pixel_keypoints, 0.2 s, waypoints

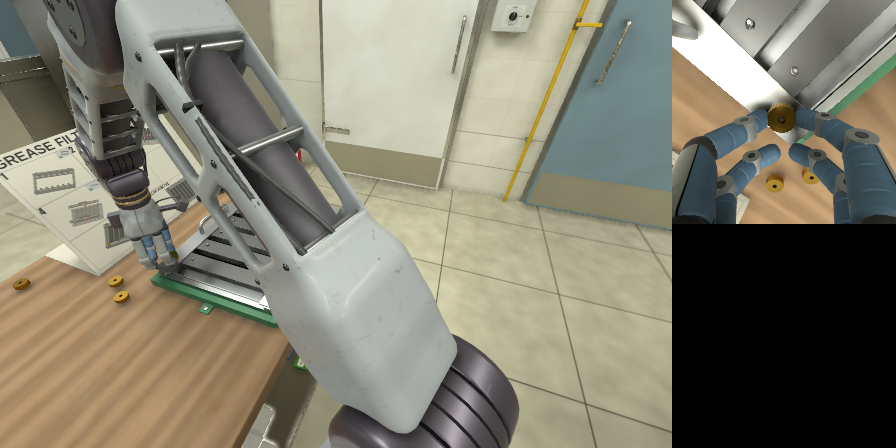R -389 75 680, 0 79 61, 42 56 -72, 21, tips 18 -20 146, 18 17 146, -18 12 144, -18 -11 144. Base. Camera 535, 0 -79 -62

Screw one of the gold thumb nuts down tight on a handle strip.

R306480512330539503324549519t500533481i500458472m500465476r500535476 B500500500
